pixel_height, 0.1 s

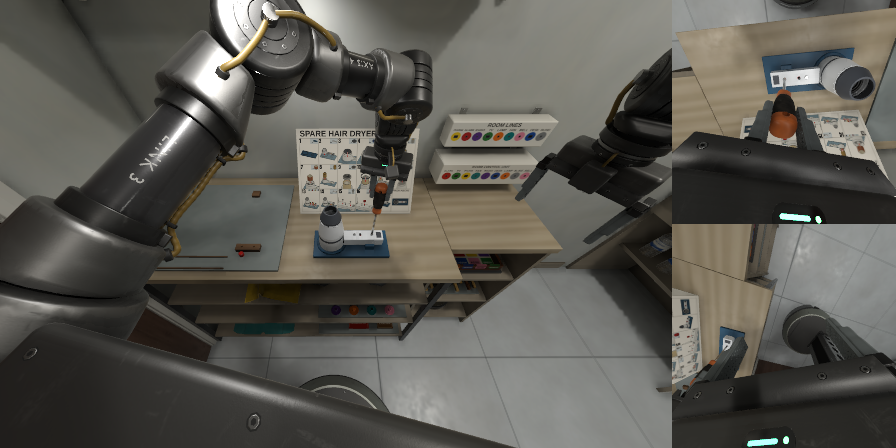R 396 299 281, 0 100 0, 52 0 -86, 110. L 118 408 455, 0 100 1, -95 0 31, 31. Base. Camera 640, 0 76 65, 100 0 0

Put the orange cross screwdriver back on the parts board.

R555212341 L378188252500501500469 B500500500
